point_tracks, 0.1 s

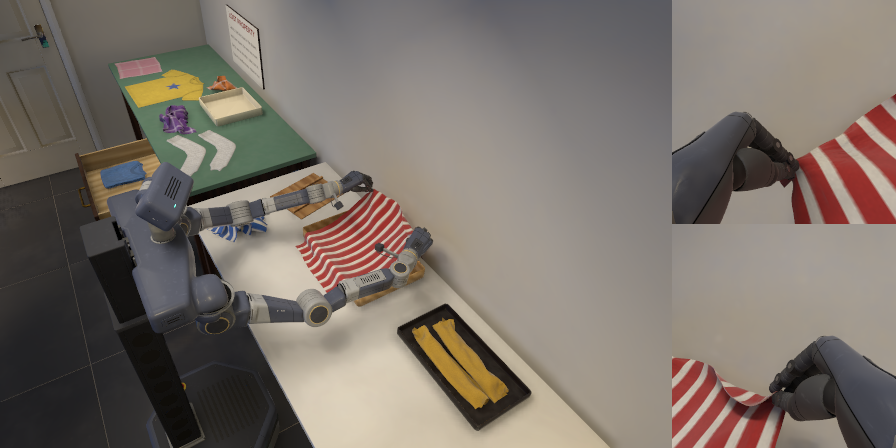R 291 36 1728, 18 -14 97, 56 -80 -22, 0, tips 14 41 125, 23 49 125, 4 48 126, -13 47 122, -28 49 110. L 135 -142 1927, 68 25 69, -57 77 28, 0, tips 14 -43 125, 23 -47 124, 3 -55 127, -13 -47 122, -27 -48 109. Base. Camera 2159, 0 -75 -66
0: (415.1, 238.5, 1.612)
1: (414.0, 235.1, 1.731)
2: (417.3, 230.6, 1.726)
3: (0.014, 0.041, 0.125)
4: (0.023, 0.049, 0.125)
5: (0.004, 0.048, 0.126)
6: (-0.013, 0.047, 0.122)
7: (-0.028, 0.049, 0.110)
10: (348.9, 178.4, 1.844)
11: (367.2, 189.8, 1.930)
12: (370.1, 185.8, 1.924)
13: (0.014, -0.043, 0.125)
14: (0.023, -0.047, 0.124)
15: (0.003, -0.055, 0.127)
16: (-0.013, -0.047, 0.122)
17: (-0.027, -0.048, 0.109)
base: (0.000, 0.000, 0.000)

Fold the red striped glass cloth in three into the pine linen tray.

0: (415.5, 237.4, 1.608)
1: (414.3, 233.9, 1.727)
2: (417.7, 229.5, 1.722)
3: (0.016, 0.060, 0.117)
4: (0.020, 0.040, 0.121)
5: (0.004, 0.042, 0.123)
10: (349.1, 177.0, 1.839)
11: (367.4, 188.5, 1.925)
12: (370.3, 184.5, 1.919)
13: (0.017, -0.065, 0.118)
14: (0.020, -0.037, 0.121)
15: (0.004, -0.045, 0.122)
